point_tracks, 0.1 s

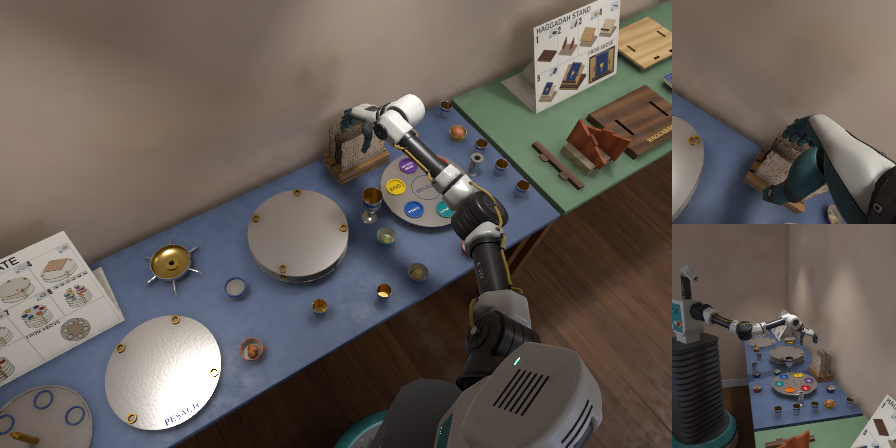R 52 -246 1366, -25 51 82, -58 -76 30, 79, tips 15 -1 124, 21 92 126, 4 95 125, -12 95 122, -28 96 107. Base. Camera 1268, 2 -53 -85
0: (366.0, 105.9, 1.267)
1: (363.9, 148.5, 1.351)
2: (343.0, 123.8, 1.380)
3: (0.015, -0.001, 0.124)
4: (0.021, 0.092, 0.126)
5: (0.004, 0.095, 0.125)
6: (-0.012, 0.095, 0.122)
7: (-0.028, 0.096, 0.107)
base: (0.000, 0.000, 0.000)

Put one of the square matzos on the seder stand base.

0: (369.5, 103.7, 1.286)
1: (365.6, 140.8, 1.381)
2: (350.2, 120.6, 1.401)
3: (0.015, 0.012, 0.124)
4: (0.021, 0.081, 0.126)
5: (0.004, 0.082, 0.125)
6: (-0.012, 0.083, 0.122)
7: (-0.027, 0.087, 0.109)
base: (0.000, 0.000, 0.001)
